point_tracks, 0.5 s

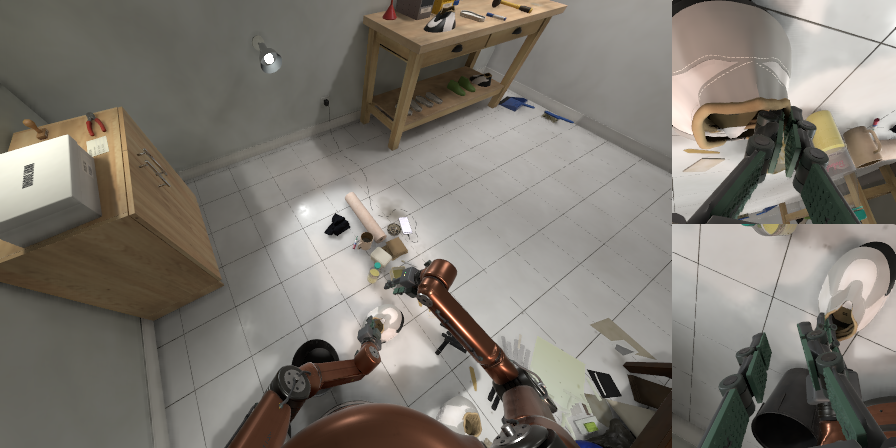R 228 257 896, -31 40 86, 85 52 7, 32. L 171 470 1093, 20 -12 97, -62 -78 3, 4. Head -17 57. Camera 1280, 0 -54 -84
0: (409.9, 282.2, 0.793)
1: (386.5, 284.1, 0.894)
2: (397.2, 290.6, 0.898)
10: (368.9, 334.2, 0.976)
11: (368.6, 317.5, 1.093)
12: (371.6, 321.4, 1.092)
head: (-0.302, 1.002)

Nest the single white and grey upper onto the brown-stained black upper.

0: (409.9, 282.2, 0.792)
1: (386.5, 284.1, 0.894)
2: (397.3, 290.6, 0.898)
10: (368.9, 334.1, 0.976)
11: (367.8, 316.4, 1.093)
12: (372.4, 322.2, 1.092)
head: (-0.299, 1.002)
